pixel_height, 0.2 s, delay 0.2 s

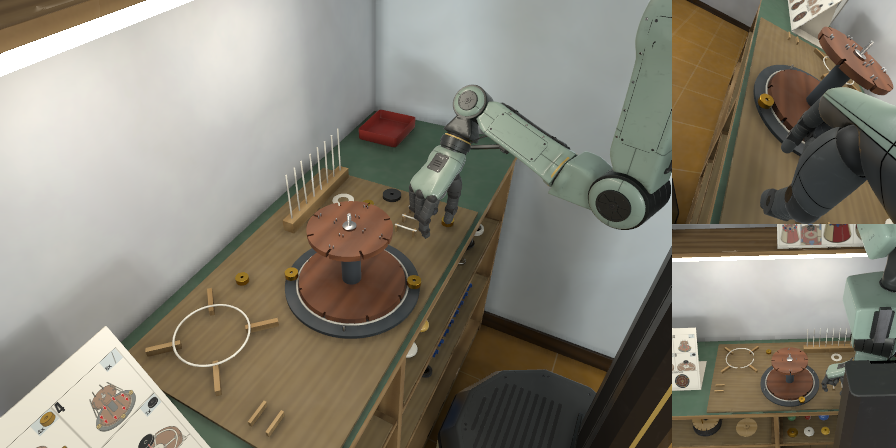R 187 704 842, 4 100 -6, -77 -1 -63, 32, tips 19 21 149, 20 92 150, 8 52 89, -13 48 79. Base. Camera 779, -3 63 77, 100 5 0

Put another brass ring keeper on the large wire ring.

R441212072492533496501t500500500i500500500m500500500r500500499 B500500500
